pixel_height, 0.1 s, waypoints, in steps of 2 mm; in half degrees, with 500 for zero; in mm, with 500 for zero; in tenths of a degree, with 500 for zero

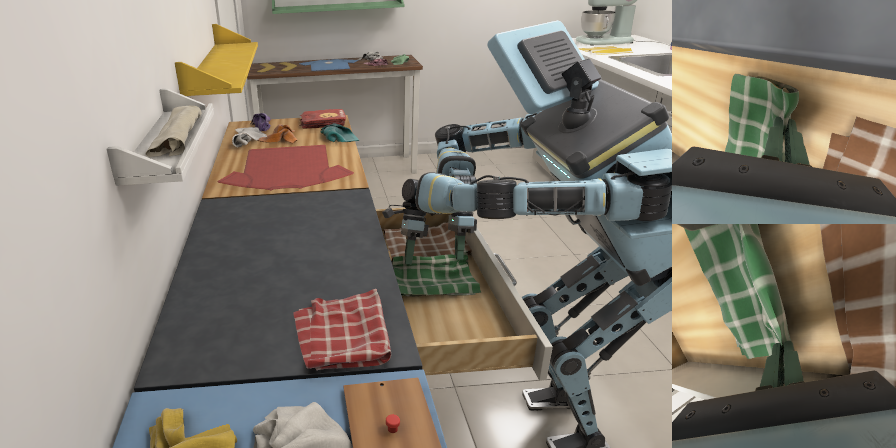R 338 867 1419, -7 91 -40, -8 40 91, 4. L 181 865 1399, -16 88 -44, -7 43 90, 5. Base. Camera 1600, -2 46 89, 100 4 0

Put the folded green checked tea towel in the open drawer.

R457255363500499498496 L407260364500502501495 B500499500
